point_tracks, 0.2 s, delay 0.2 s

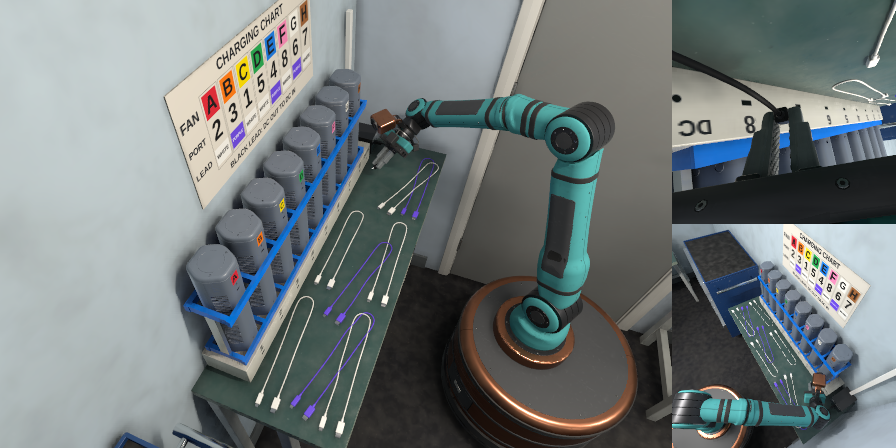R 147 -211 1491, -65 75 13, 59 60 -54, 11. Camera 1833, 0 -66 -75
0: (399.9, 136.3, 1.475)
1: (374.1, 160.5, 1.499)
2: (379.7, 165.2, 1.483)

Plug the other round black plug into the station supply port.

0: (410.4, 141.4, 1.466)
1: (380.6, 158.0, 1.517)
2: (381.8, 161.7, 1.504)
